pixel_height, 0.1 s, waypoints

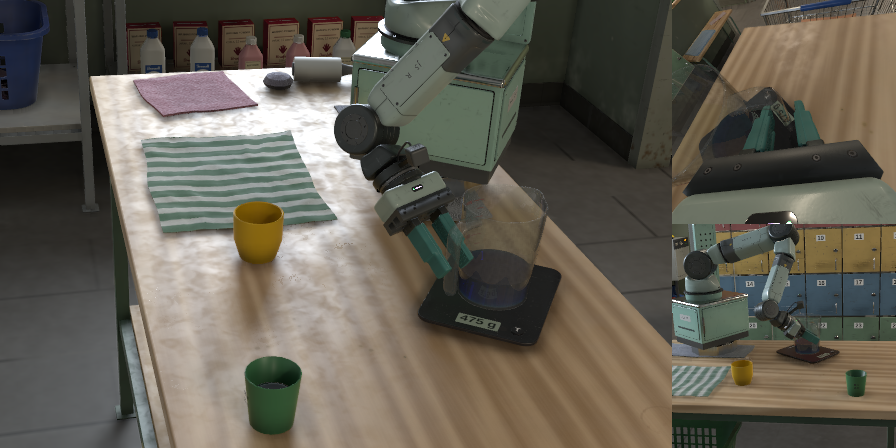R 199 729 1276, 54 58 -61, -79 9 -61, 30. Camera 829, 3 47 88, 100 -6 0

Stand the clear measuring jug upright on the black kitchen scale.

R446253108500500499500
